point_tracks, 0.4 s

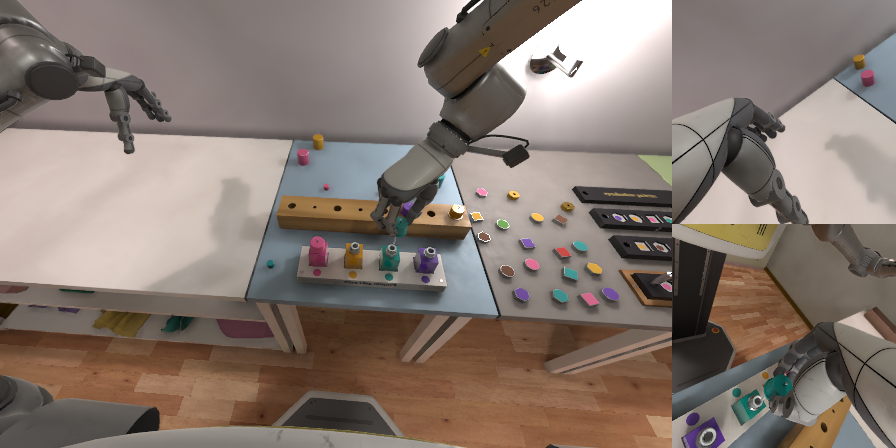R 117 -1 486, 0 64 77, -90 33 -28, 22, tips 15 30 134, 25 68 135, 6 68 135, -11 47 60. L -396 -197 558, 0 64 77, -7 77 -64, 104, tips 9 10 133, 25 -112 135, 6 -113 135, -11 -113 131. Base. Camera 538, 0 -64 -77
0: (413.5, 170.7, 0.394)
1: (407.7, 218.8, 0.492)
2: (388.8, 226.2, 0.480)
3: (0.015, 0.030, 0.134)
4: (0.025, 0.068, 0.135)
5: (0.006, 0.068, 0.135)
6: (-0.011, 0.047, 0.060)
10: (109.9, 67.4, 0.466)
11: (130.4, 146.6, 0.518)
12: (161.5, 114.8, 0.597)
13: (0.009, 0.010, 0.133)
14: (0.025, -0.112, 0.135)
15: (0.006, -0.113, 0.135)
16: (-0.011, -0.113, 0.131)
base: (0.000, 0.000, 0.000)

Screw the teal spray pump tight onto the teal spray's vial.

0: (409.3, 185.1, 0.414)
1: (401.4, 229.7, 0.510)
2: (389.6, 234.4, 0.503)
3: (0.016, 0.050, 0.128)
4: (0.024, 0.058, 0.132)
5: (0.006, 0.058, 0.132)
6: (-0.011, 0.046, 0.060)
10: (110.0, 67.4, 0.466)
11: (130.5, 146.6, 0.518)
12: (161.6, 114.7, 0.597)
